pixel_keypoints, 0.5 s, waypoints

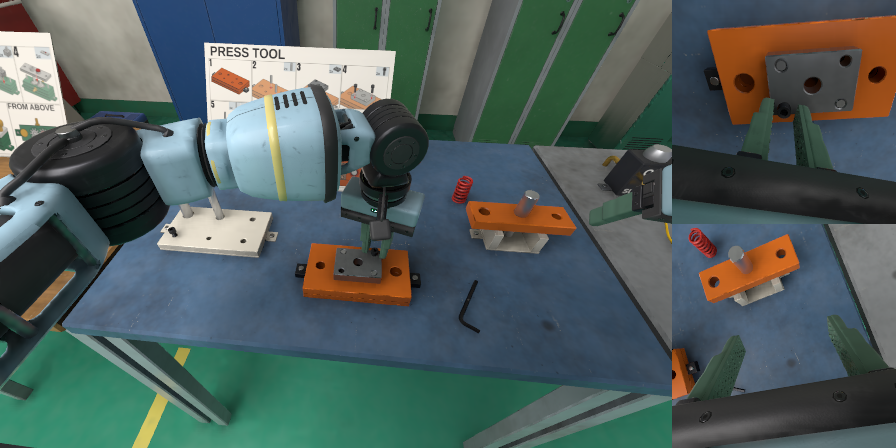R 368 -1 358, 13 21 97, 97 18 -17, 80. L 67 40 509, 1 69 72, -92 -28 27, 21. Base. Head 7 46. Camera 457, 0 -70 -72

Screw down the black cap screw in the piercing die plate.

R894450500 L546453499529542471546524527 B500500500 E499500
